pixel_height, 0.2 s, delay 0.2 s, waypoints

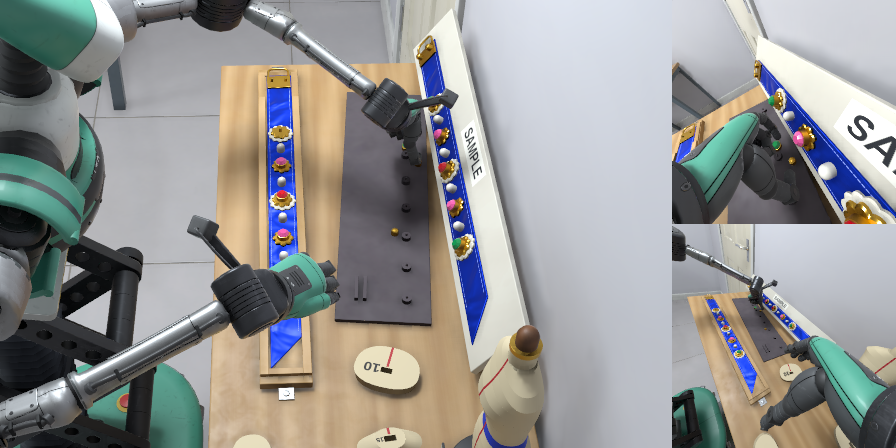R -51 1028 873, -23 91 35, 77 -6 64, 96, tips 15 -12 123, 21 106 124, 4 106 125, -13 107 122, -28 104 102. L 180 1258 1427, 28 96 -2, -7 0 -100, 33, tips 15 -14 109, 15 -80 110, 7 -44 74, -10 -41 66, -22 -39 59. Base. Camera 1305, 2 71 70, 100 -2 0

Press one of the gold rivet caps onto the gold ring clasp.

R277296277499500501500t500500500 L417159018500502500482t502487498i502511497m500500500r500500500l501500499 B500500500
